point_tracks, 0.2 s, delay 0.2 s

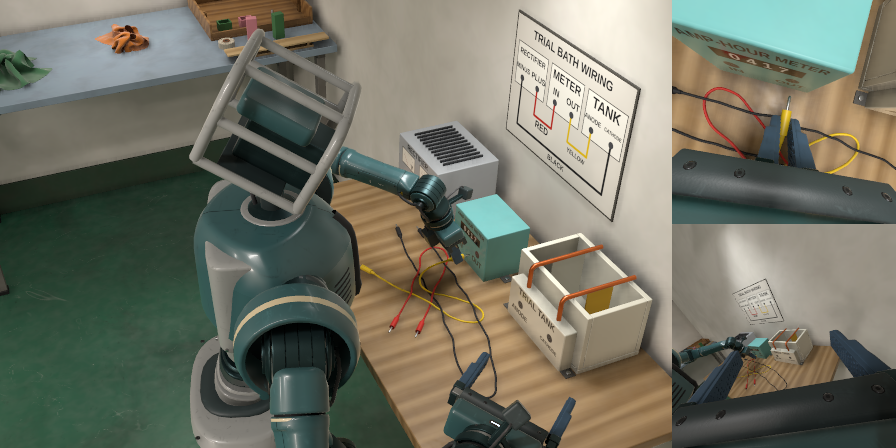R 243 209 1086, 53 -45 72, 84 42 -35, 110. L 269 72 1895, 37 66 66, 39 53 -75, 11. Base. Camera 1250, -2 -81 -59
0: (485.9, 444.0, 0.999)
1: (477.7, 360.3, 1.108)
2: (569.7, 409.6, 1.063)
10: (439.0, 219.7, 1.816)
11: (457.6, 258.6, 1.883)
12: (450.8, 250.9, 1.907)
base: (0.000, 0.000, 0.000)

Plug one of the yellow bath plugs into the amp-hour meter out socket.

0: (485.9, 444.0, 0.999)
1: (477.6, 360.3, 1.108)
2: (569.6, 409.6, 1.063)
10: (441.6, 222.0, 1.817)
11: (459.5, 260.0, 1.886)
12: (455.4, 254.9, 1.902)
